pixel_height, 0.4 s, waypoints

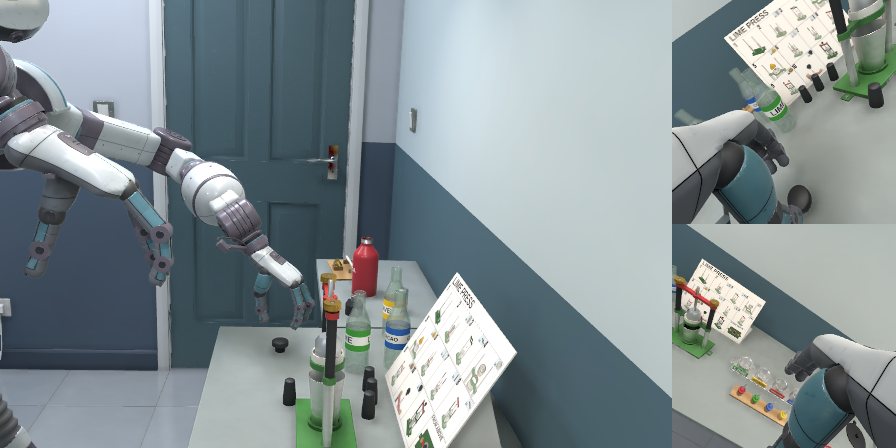R -271 257 762, 0 100 0, 100 0 6, 119, tips 21 -14 152, 30 130 154, 6 130 155. L -106 616 1487, 0 100 -1, -97 0 24, 56, tips 21 -20 153, 30 -96 155, 6 -96 155. Base. Camera 702, 1 25 97, 100 -4 0

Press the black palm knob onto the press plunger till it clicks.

R097264445 L279327062501496499499t500500500i500500500m500500500 B500500500
